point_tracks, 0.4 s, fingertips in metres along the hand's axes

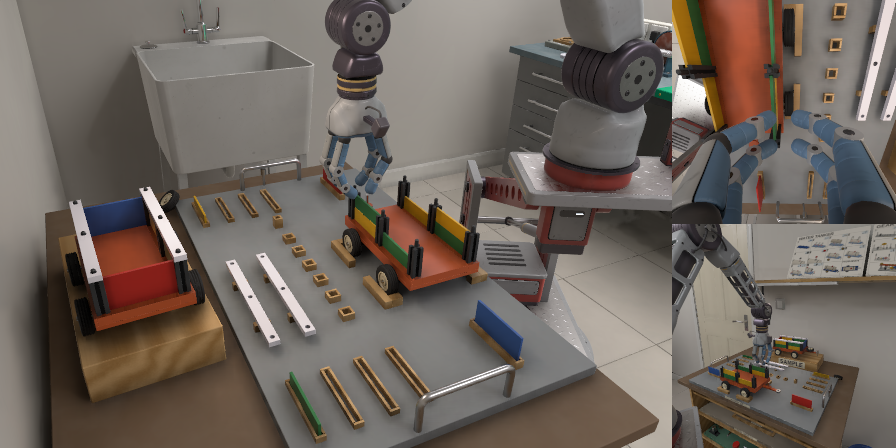R 33 -66 932, 1 87 49, -90 22 -37, 15, tips 18 -15 146, 18 16 146, -18 16 146, -18 -16 147. Base. Camera 546, 1 -87 -48
0: (355.6, 111.9, 0.873)
1: (364.5, 180.5, 0.939)
2: (345.6, 184.7, 0.926)
3 thumb: (0.018, -0.015, 0.146)
4 index: (0.018, 0.016, 0.146)
5 middle: (-0.018, 0.016, 0.146)
6 ring: (-0.018, -0.016, 0.147)
base: (0.000, 0.000, 0.000)

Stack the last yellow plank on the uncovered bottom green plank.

0: (292.0, 103.4, 0.915)
1: (304.8, 169.8, 0.980)
2: (285.6, 173.6, 0.967)
3 thumb: (0.018, -0.016, 0.146)
